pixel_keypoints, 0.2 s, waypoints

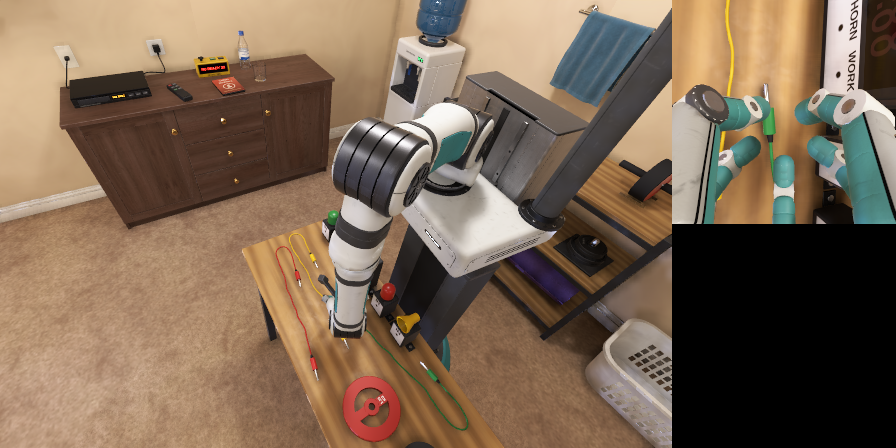R 29 229 939, 2 8 100, 97 26 -4, 41, tips 0 -31 147, 26 -9 146, 17 22 146, -16 22 146, -26 -9 146. Base. Camera 931, 6 -68 -73

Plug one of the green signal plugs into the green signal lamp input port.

R517629510501611505518615513t500502499i501500500m500501500r500501500l499500500
